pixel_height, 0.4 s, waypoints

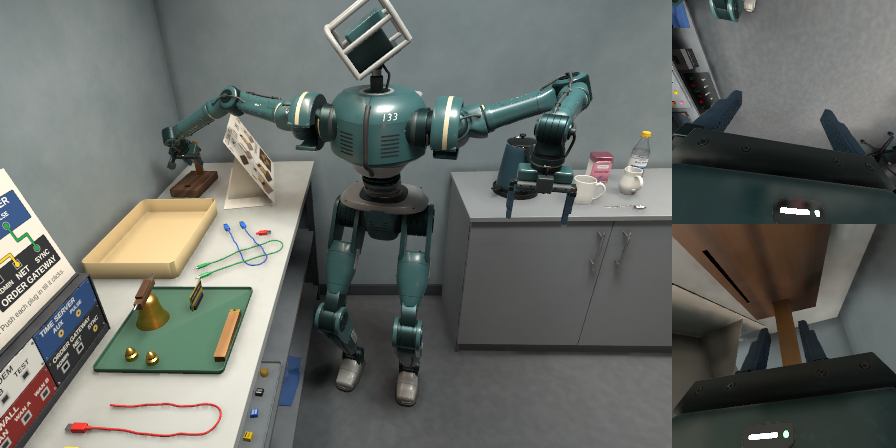R -614 651 1740, 10 75 66, -99 -1 17, 40. L 451 514 927, 0 100 0, 95 0 -32, 110. Base. Camera 750, -2 49 87, 100 4 0

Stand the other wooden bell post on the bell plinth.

R196168124500501499506 L535214236 B500500500
